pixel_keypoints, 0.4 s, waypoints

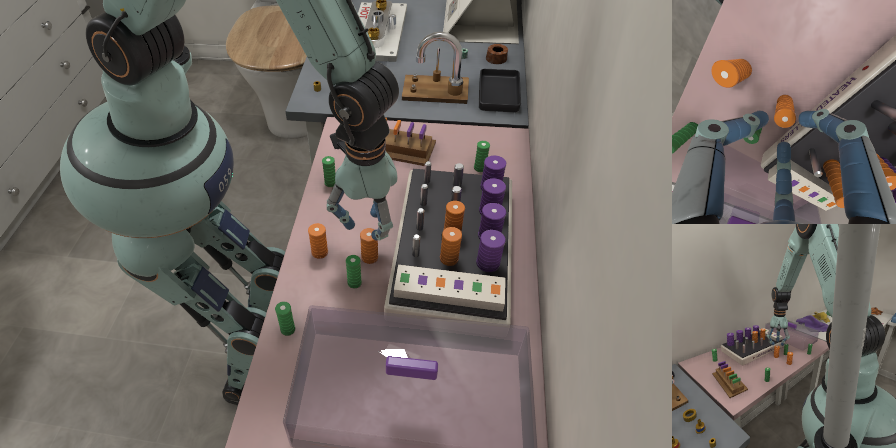R 53 -4 976, 6 68 73, 100 -4 -5, 40, tips 0 -29 147, 24 14 146, -24 14 146. Base. Camera 814, -7 -67 -74

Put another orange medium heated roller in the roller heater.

R529440530516517527544515527t500507500i494497500m505497500 B501501500
